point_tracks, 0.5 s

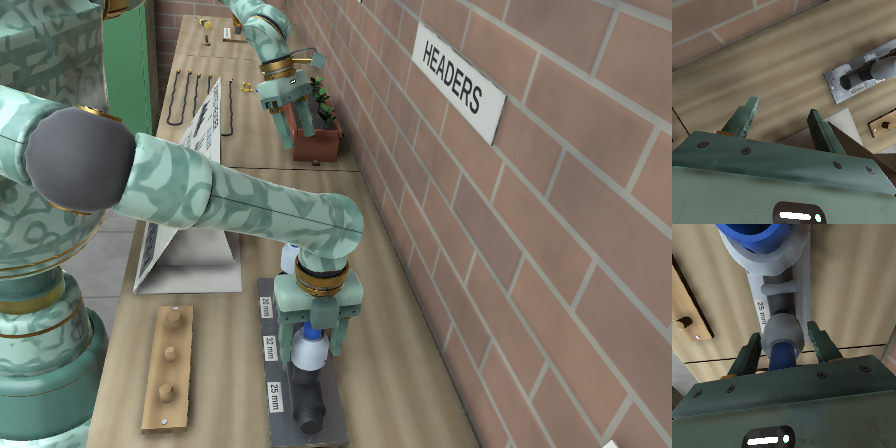R -36 177 786, -12 84 52, 95 -5 30, 63. L -75 -176 1110, 26 90 34, -46 43 -78, 70. Base. Camera 672, 12 -83 -54
0: (318.6, 280.7, 0.723)
1: (281.1, 350.7, 0.773)
2: (337.7, 343.8, 0.798)
10: (280.1, 76.1, 1.069)
11: (285.9, 142.4, 1.076)
12: (309.0, 128.7, 1.145)
base: (0.000, 0.000, 0.000)

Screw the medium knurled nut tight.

0: (318.1, 280.7, 0.723)
1: (289.7, 355.3, 0.768)
2: (328.9, 339.1, 0.804)
10: (280.0, 76.0, 1.069)
11: (285.8, 142.3, 1.076)
12: (308.9, 128.7, 1.145)
